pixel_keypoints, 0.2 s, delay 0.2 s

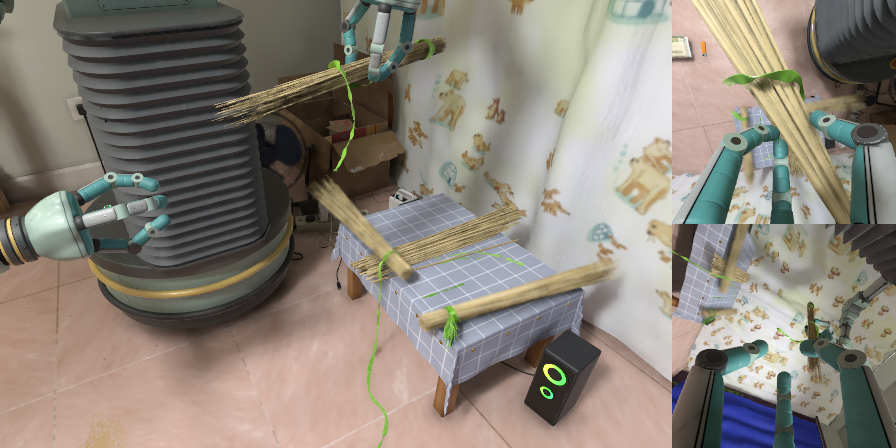R -255 -28 595, 86 -30 42, -1 -83 -56, 42, tips 0 -29 147, 25 15 147, -25 14 147. L 57 -239 651, -18 81 55, -74 -48 47, 28, tips 0 41 147, 8 -10 147, -8 -10 147. Camera 834, -2 -83 -56

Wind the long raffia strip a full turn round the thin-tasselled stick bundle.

R224507500325498502314438498t500500500i501500500m500500500 L566143512536266488556274512t500470490i487520488m515518488
